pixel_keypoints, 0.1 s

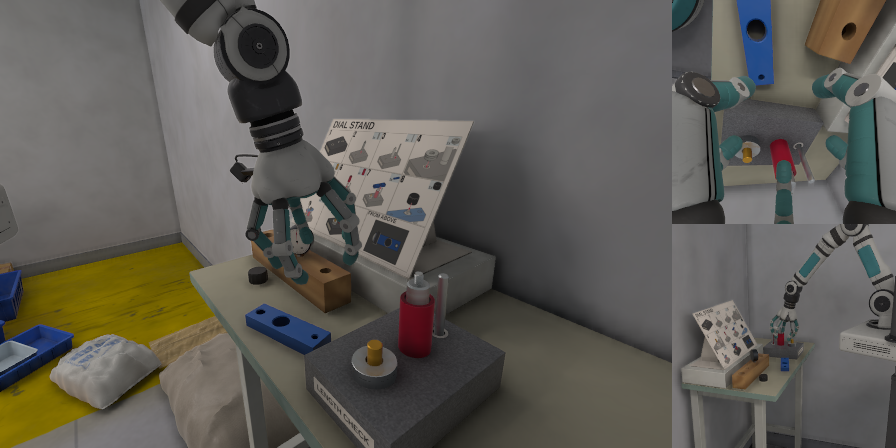R -28 35 470, 26 88 40, 97 -23 -10, 94, tips 0 -55 147, 52 -17 147, 33 45 146, -32 45 147, -53 -17 147. Camera 342, -2 -95 -32

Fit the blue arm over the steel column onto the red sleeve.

R430429560420550577494538536t500500500i501500500m500500500r500500500l500500500
